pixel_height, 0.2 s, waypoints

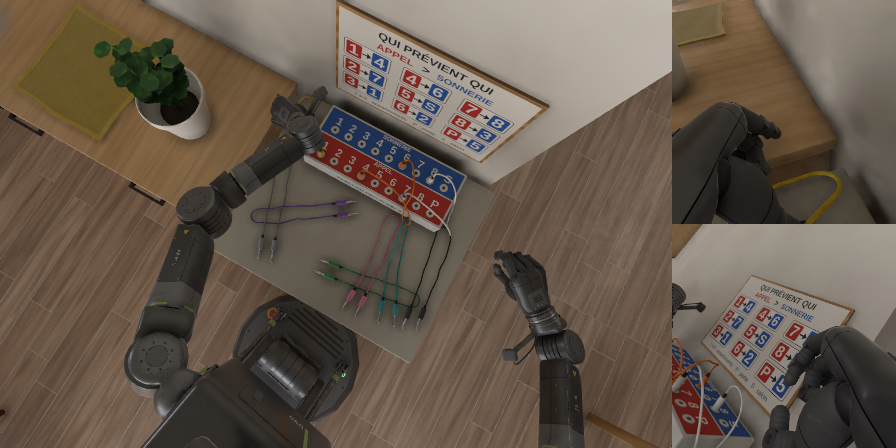R 361 852 55, -35 60 72, -27 -80 54, 10, tips 17 29 106, 18 65 108, 6 43 74, -10 41 66, -21 39 60. L -115 1023 504, 18 86 47, 88 7 -47, 65, tips 15 7 124, 15 -102 125, 6 -43 74, -10 -40 66, -22 -39 60. Base. Camera 1050, 0 99 15, 100 0 0

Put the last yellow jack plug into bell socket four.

R494257197500500500501t500500500i499500500m500500500r500500500l499500500 L295107035499503499482t501487497i500512499m500500499r500500500l500500500 B500500500
